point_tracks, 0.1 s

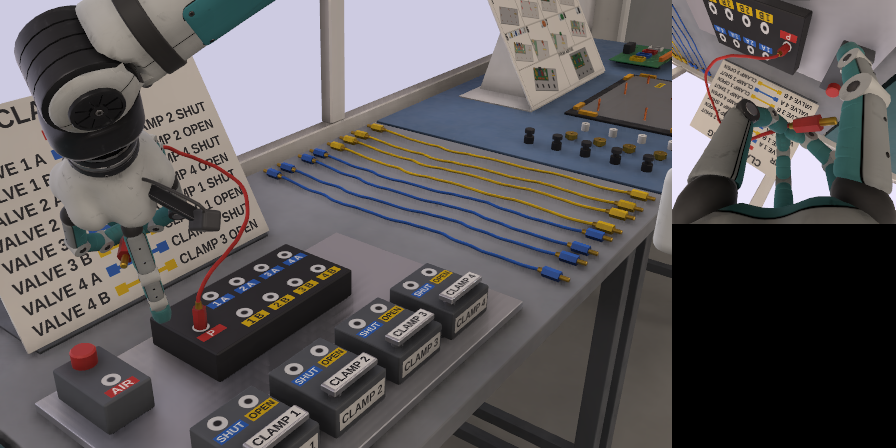R -206 6 765, -9 46 88, -99 7 -14, 0, tips 0 -6 133, 89 -29 145, 5 7 133, -7 7 134, -88 -28 145. Base. Camera 558, -1 -89 -45
0: (108.3, 166.5, 0.659)
1: (138.9, 228.8, 0.766)
2: (118.3, 230.2, 0.764)
3: (0.000, -0.006, 0.133)
4: (0.089, -0.029, 0.145)
5: (0.005, 0.007, 0.133)
6: (-0.007, 0.007, 0.134)
7: (-0.088, -0.028, 0.145)
base: (0.000, 0.000, 0.000)

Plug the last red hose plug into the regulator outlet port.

0: (160.9, 162.6, 0.671)
1: (195.5, 228.8, 0.776)
2: (175.7, 229.0, 0.776)
3: (0.000, 0.001, 0.127)
4: (0.089, -0.028, 0.146)
5: (0.001, 0.001, 0.128)
6: (-0.001, 0.000, 0.127)
7: (-0.089, -0.029, 0.145)
